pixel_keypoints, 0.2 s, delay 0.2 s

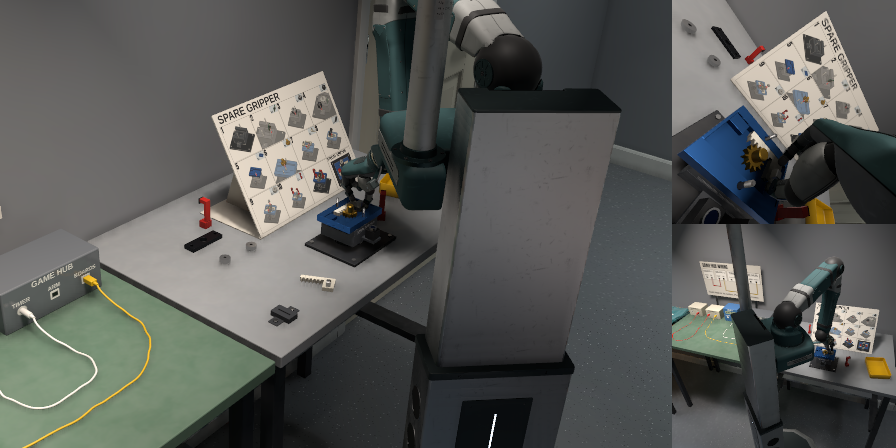R 53 -56 1998, 7 74 67, -75 -40 52, 12, tips 15 27 124, 15 67 125, 7 42 70. Base. Camera 1017, 6 -87 -49

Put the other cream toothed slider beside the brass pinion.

R519390496526456497517450495t500500500i500499500m500500502 B500500500
